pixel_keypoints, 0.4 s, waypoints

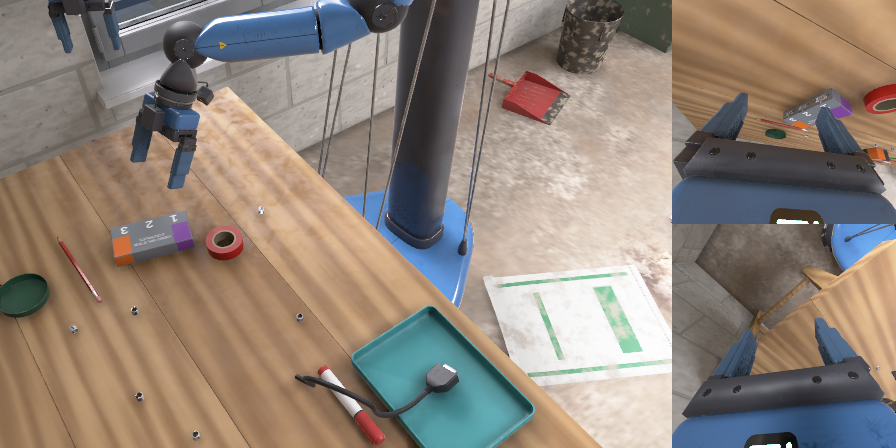R -467 -347 1224, 1 72 70, 99 -8 6, 80. L -315 -98 1125, -32 86 39, 75 48 -45, 94. Base. Camera 1683, -1 -67 -74

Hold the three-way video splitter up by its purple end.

R238142500 L344335488344452489309404494 B500500500
